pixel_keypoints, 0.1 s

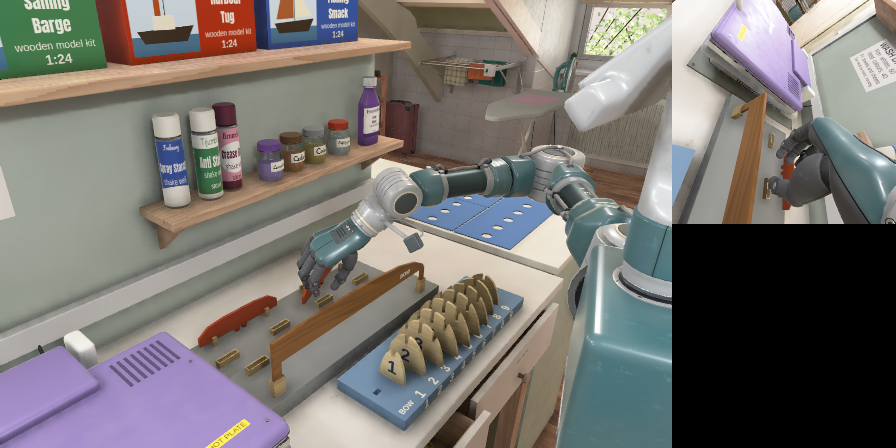R -20 116 931, -21 77 61, -88 12 -46, 25, tips 15 27 125, 21 66 126, 4 67 125, -13 67 121, -28 69 109. Base. Camera 686, 0 -91 -42

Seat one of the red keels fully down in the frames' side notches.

R482511521485582515459585519t500500500m500500500r500500500l500500500 B500500500
